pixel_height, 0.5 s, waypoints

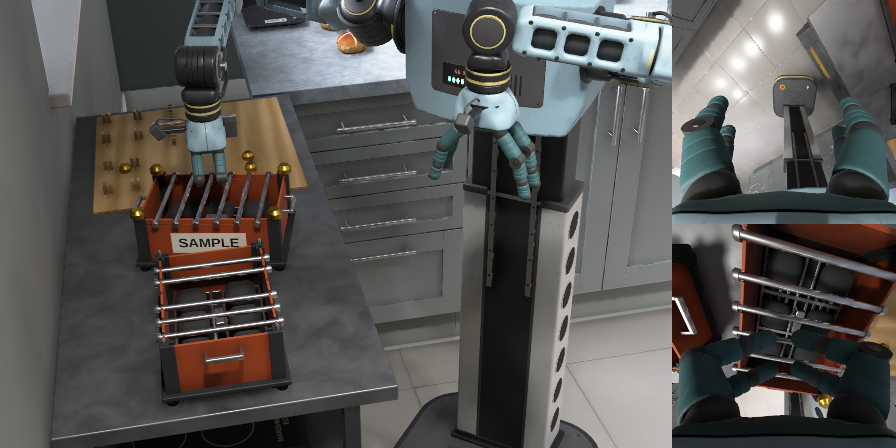R -249 826 1516, -1 100 -1, -18 0 98, 12, tips 19 -14 109, 19 14 109, -19 14 109, -19 -14 109. L 181 664 1225, 0 100 0, -87 0 49, 112, tips 19 66 131, 19 -66 131, -19 -66 131, -19 66 131. Base. Camera 960, -2 51 86, 100 4 0

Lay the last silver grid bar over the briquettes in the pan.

R205138123501500499499t500500500i500500500m500500500r500501499 L483174296500500500500 B500500500
